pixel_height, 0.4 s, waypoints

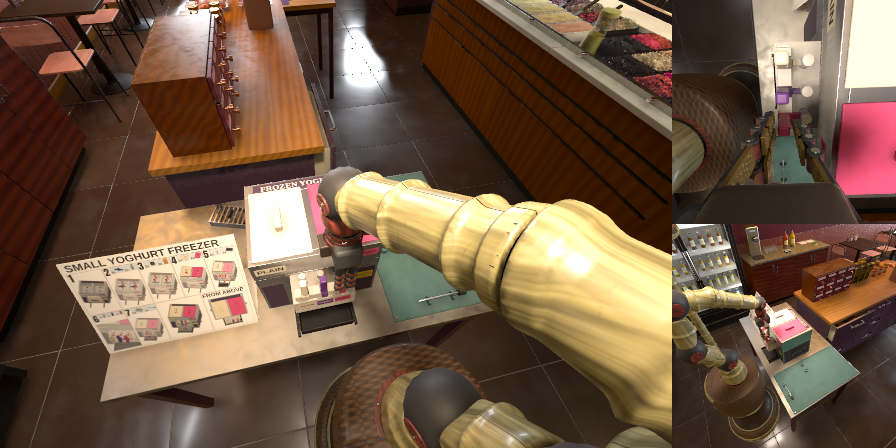R 15 602 287, 0 100 0, -22 0 98, 26. Base. Camera 884, 0 81 58, 100 0 0

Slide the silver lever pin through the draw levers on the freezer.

R342271299500500500508 B500500500
